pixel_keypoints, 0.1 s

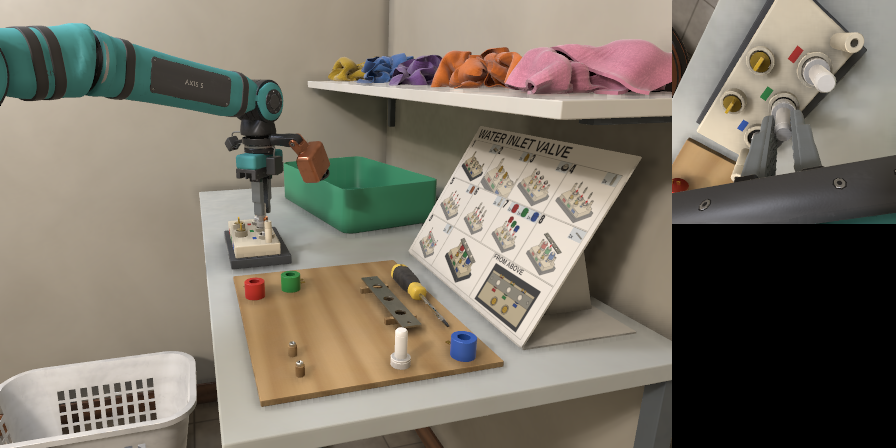R -157 -33 1114, 1 96 28, 42 -26 87, 15. Camera 376, -1 -96 -28

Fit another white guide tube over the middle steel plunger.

R423394500424479506428476495
